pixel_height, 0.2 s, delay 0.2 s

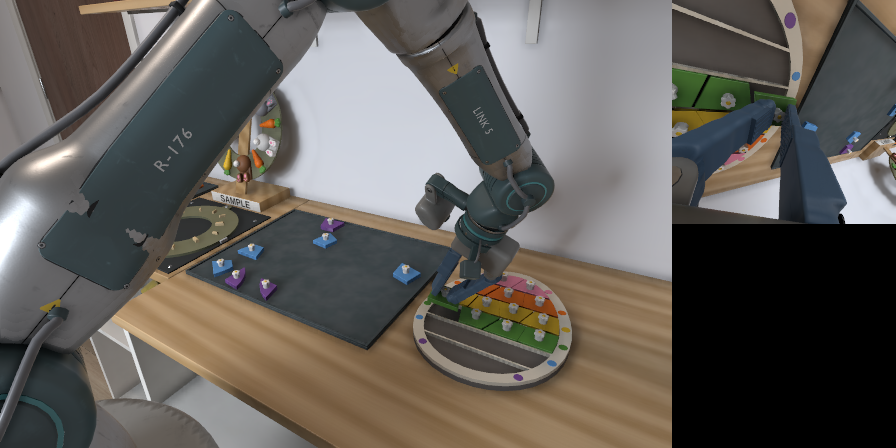R 149 439 642, -28 90 34, -76 -42 50, 13. Base. Camera 496, -3 43 90, 100 7 0

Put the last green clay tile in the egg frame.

R442295042500500500495 B500500500
